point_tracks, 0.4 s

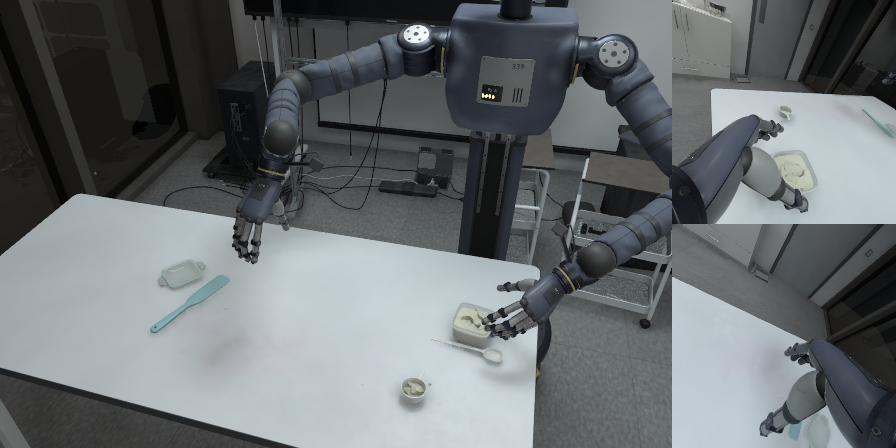R -142 37 1216, 8 79 61, -54 55 -64, 96, tips 15 -13 123, 21 106 124, 4 106 125, -13 107 122, -28 103 103. L 339 173 1213, -71 28 65, 44 -54 71, 96, tips 15 13 123, 21 -105 124, 4 -106 126, -13 -107 122, -28 -103 103. Camera 964, -4 -81 -59
0: (259.2, 194.5, 1.142)
1: (284.4, 225.6, 1.253)
2: (250.9, 256.5, 1.178)
3: (0.015, -0.013, 0.123)
4: (0.021, 0.106, 0.124)
5: (0.004, 0.106, 0.125)
6: (-0.013, 0.107, 0.122)
7: (-0.028, 0.103, 0.103)
10: (547.9, 292.9, 1.135)
11: (500.8, 287.3, 1.254)
12: (487.5, 322.4, 1.171)
13: (0.015, 0.013, 0.123)
14: (0.021, -0.105, 0.124)
15: (0.004, -0.106, 0.126)
16: (-0.013, -0.107, 0.122)
17: (-0.028, -0.103, 0.103)

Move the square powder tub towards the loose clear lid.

0: (305.7, 206.7, 1.157)
1: (333.6, 238.3, 1.258)
2: (304.7, 270.2, 1.182)
3: (0.015, -0.012, 0.123)
7: (-0.028, 0.105, 0.103)
10: (592.6, 275.5, 1.091)
11: (542.8, 277.4, 1.213)
12: (533.4, 313.7, 1.130)
14: (0.021, -0.105, 0.125)
16: (-0.013, -0.106, 0.122)
17: (-0.028, -0.104, 0.102)
